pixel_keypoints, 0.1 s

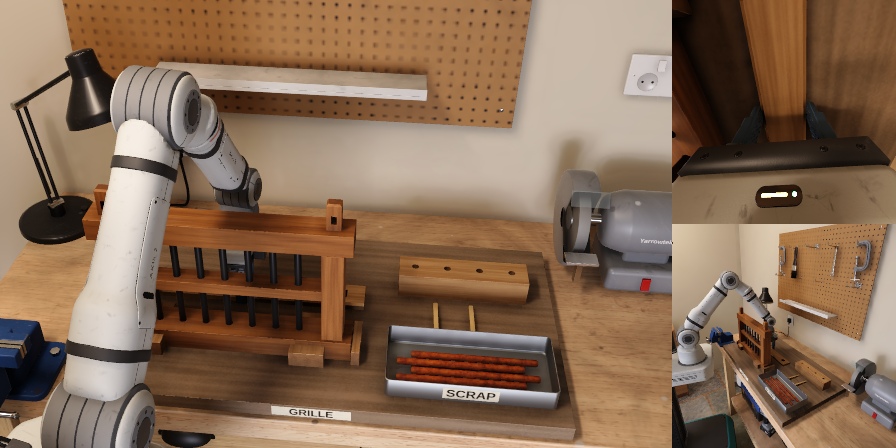R -173 117 1479, -1 81 58, 10 -58 81, 58. Camera 1001, 1 -81 -58

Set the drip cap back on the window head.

R405507496405601499412567494
